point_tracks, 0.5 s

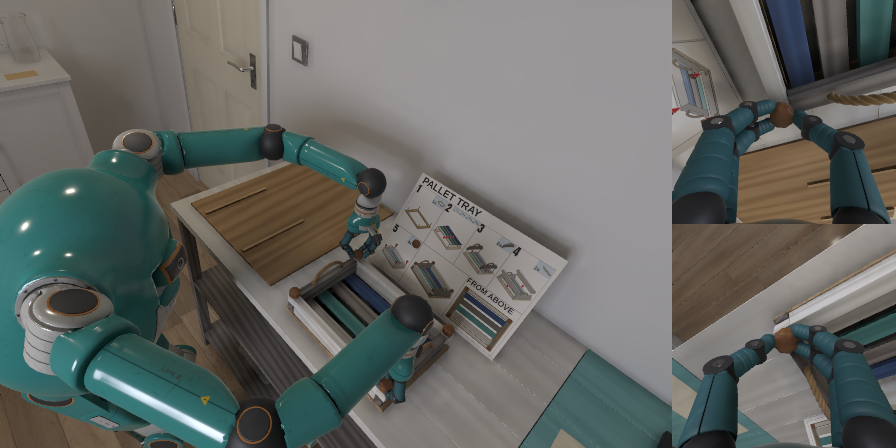R 104 332 823, -10 76 65, -25 -65 72, 17, tips 0 -17 145, 12 16 146, -12 18 147. L 60 77 1106, -10 75 66, -93 17 -33, 17, tips 0 17 145, 12 -18 147, -12 -17 146. Base. Camera 1683, 10 -75 -66
0: (397.0, 352.1, 0.745)
1: (388.6, 392.7, 0.810)
2: (382.4, 375.8, 0.836)
3: (0.000, -0.017, 0.145)
4: (0.012, 0.016, 0.146)
5: (-0.012, 0.018, 0.147)
10: (363.3, 218.2, 1.027)
11: (350.7, 252.2, 1.100)
12: (362.9, 249.6, 1.112)
13: (0.000, 0.017, 0.145)
14: (0.012, -0.018, 0.147)
15: (-0.012, -0.017, 0.146)
base: (0.000, 0.000, 0.000)

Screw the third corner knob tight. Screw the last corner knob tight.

0: (396.7, 352.1, 0.746)
1: (382.7, 388.4, 0.815)
2: (387.3, 379.9, 0.831)
3: (0.000, -0.003, 0.140)
4: (0.012, 0.006, 0.143)
5: (-0.012, 0.005, 0.142)
10: (363.4, 218.2, 1.028)
11: (353.1, 249.4, 1.110)
12: (360.6, 252.3, 1.105)
13: (0.000, 0.002, 0.139)
14: (0.012, -0.005, 0.142)
15: (-0.012, -0.007, 0.143)
